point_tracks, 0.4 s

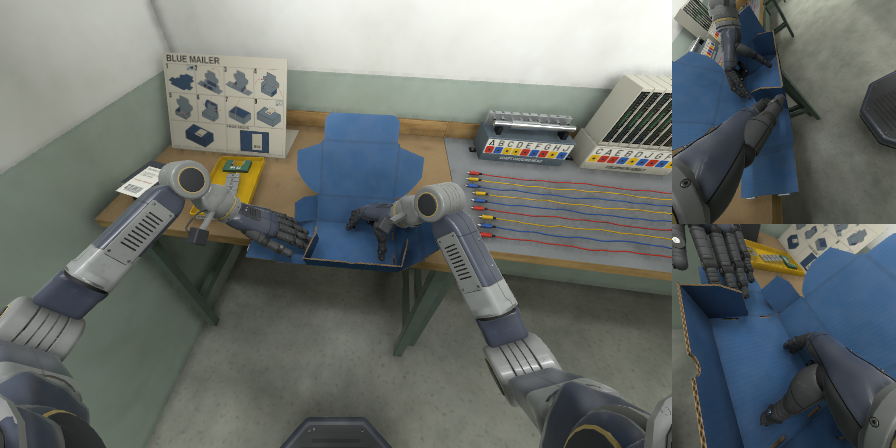R 75 41 686, -16 71 69, -60 -62 51, 96, tips 15 -12 123, 24 106 124, 7 107 125, -10 40 66, -21 39 60. L -165 66 638, -7 68 73, -99 7 -16, 30, tips 56 -104 75, 27 -143 98, 3 -154 101, -17 -145 98, -39 -123 85. Base. Head 0 48. Camera 1404, 0 -67 -74
0: (377.5, 203.0, 0.603)
1: (380.6, 255.1, 0.656)
2: (350.4, 224.8, 0.715)
3: (0.015, -0.012, 0.123)
4: (0.024, 0.106, 0.124)
5: (0.007, 0.107, 0.125)
6: (-0.010, 0.040, 0.066)
7: (-0.021, 0.039, 0.060)
10: (257.0, 215.6, 0.550)
11: (253.0, 252.3, 0.634)
12: (275.0, 250.5, 0.642)
13: (0.056, -0.104, 0.075)
14: (0.027, -0.143, 0.098)
15: (0.003, -0.154, 0.101)
16: (-0.017, -0.145, 0.098)
17: (-0.039, -0.123, 0.085)
base: (0.000, 0.000, 0.000)
head: (-0.001, 0.839)

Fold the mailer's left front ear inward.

0: (375.9, 205.0, 0.611)
1: (380.3, 257.2, 0.659)
2: (350.1, 228.1, 0.721)
5: (0.005, 0.107, 0.127)
6: (-0.010, 0.039, 0.067)
10: (232.3, 232.9, 0.523)
11: (232.9, 270.2, 0.605)
12: (255.7, 265.3, 0.617)
14: (0.027, -0.143, 0.097)
15: (0.004, -0.154, 0.102)
head: (-0.001, 0.836)
